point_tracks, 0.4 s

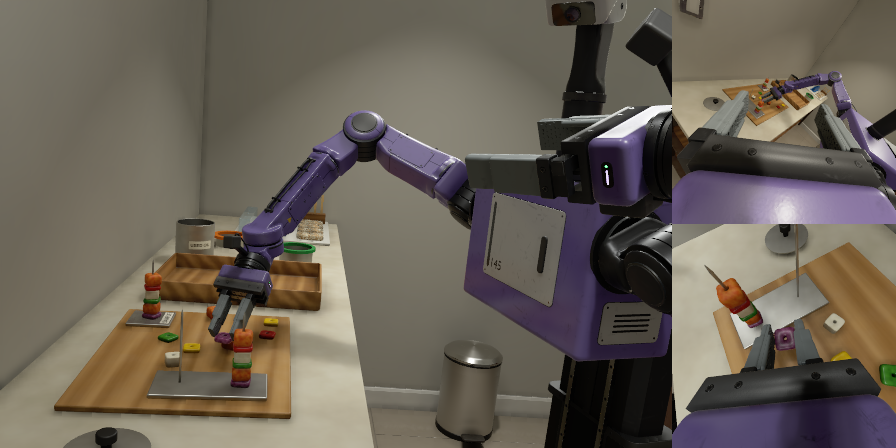R -198 189 1058, -25 75 -61, -96 -13 24, 30. L 162 -64 525, -60 -11 79, 76 -37 53, 94. Base. Camera 481, 8 -98 -19
0: (247.1, 274.5, 1.131)
1: (237.0, 331.2, 1.052)
2: (211.4, 326.4, 1.064)
10: (657.9, 152.9, 0.430)
11: (554.7, 132.1, 0.555)
12: (476.9, 172.1, 0.495)
base: (0.000, 0.000, 0.000)

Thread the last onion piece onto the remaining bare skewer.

0: (214.6, 236.5, 1.068)
1: (215.1, 294.5, 0.993)
2: (187.6, 292.2, 0.992)
10: (657.7, 153.3, 0.429)
11: (554.5, 132.3, 0.554)
12: (476.5, 172.5, 0.494)
